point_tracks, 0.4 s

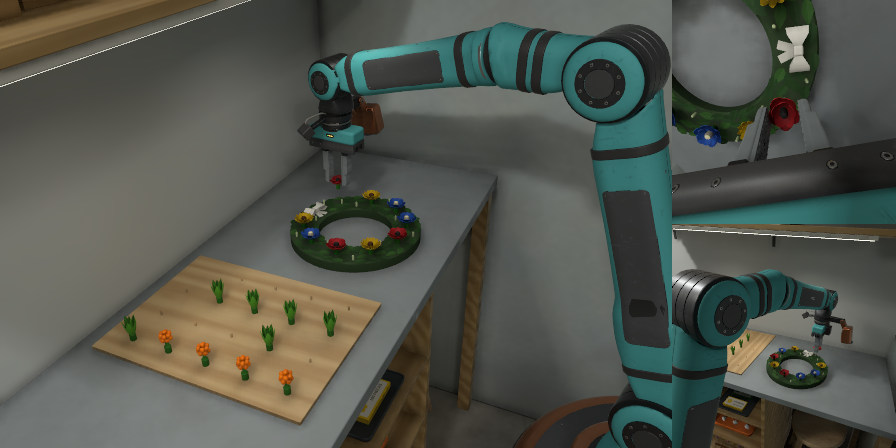R 4 -102 1362, 3 87 50, -84 -25 48, 31. Camera 692, -4 -86 -51
0: (335.0, 124.9, 1.302)
1: (346.8, 179.0, 1.350)
2: (327.1, 174.1, 1.375)

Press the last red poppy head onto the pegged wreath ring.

0: (338.8, 125.8, 1.311)
1: (350.5, 179.3, 1.359)
2: (331.2, 174.5, 1.384)
